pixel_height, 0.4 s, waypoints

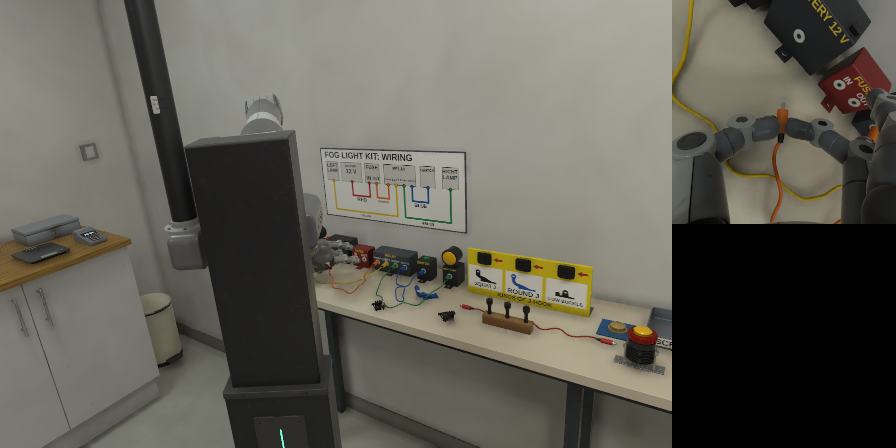R -90 689 1603, 31 67 68, 91 -42 -1, 4, tips 0 -16 159, 30 95 176, 0 11 160, -30 99 175. Base. Camera 733, -3 31 95, 99 10 0

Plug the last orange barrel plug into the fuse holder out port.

R343263045497551489496t500517489i500500500m500475483 B500500500
